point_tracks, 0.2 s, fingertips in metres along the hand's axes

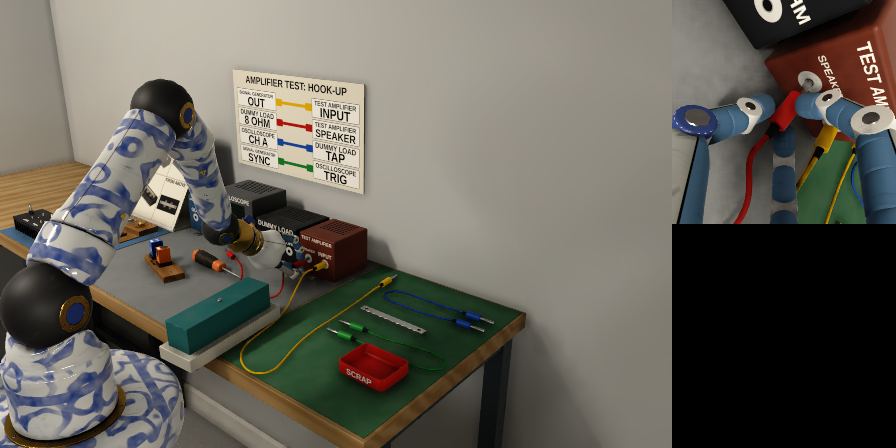R -92 92 1442, 54 34 77, 84 -26 -48, 18, tips 0 -16 147, 15 9 146, -15 9 147. Base. Camera 631, -1 -94 -35
0: (261.4, 246.7, 1.350)
1: (287.9, 265.1, 1.451)
2: (301.5, 261.2, 1.433)
3 thumb: (0.000, -0.016, 0.147)
4 index: (0.015, 0.009, 0.146)
5 middle: (-0.015, 0.009, 0.147)
base: (0.000, 0.000, 0.000)

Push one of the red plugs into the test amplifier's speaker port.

0: (260.6, 248.5, 1.350)
1: (287.6, 267.0, 1.450)
2: (300.1, 263.5, 1.433)
3 thumb: (0.000, -0.011, 0.147)
4 index: (0.016, 0.009, 0.146)
5 middle: (-0.011, 0.006, 0.147)
